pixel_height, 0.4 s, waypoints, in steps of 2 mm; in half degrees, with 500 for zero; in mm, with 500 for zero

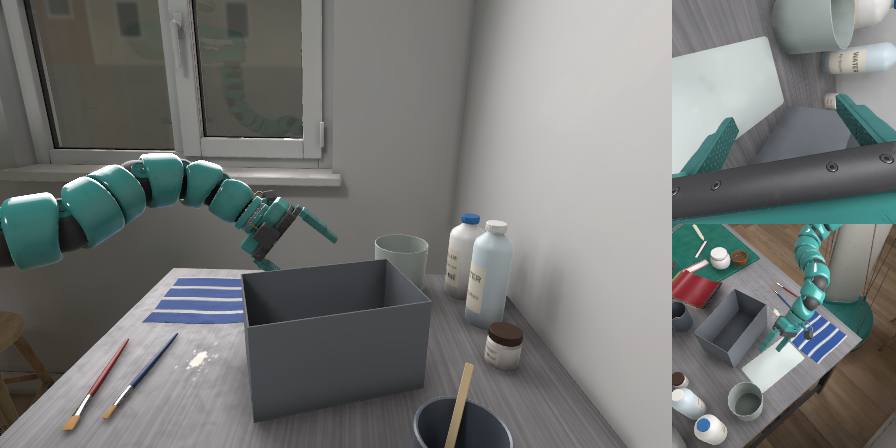R -43 291 677, 79 62 -3, 62 -79 -2, 110. Camera 1146, 0 31 95, 100 -1 0

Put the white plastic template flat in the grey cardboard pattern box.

R311265422499500499500
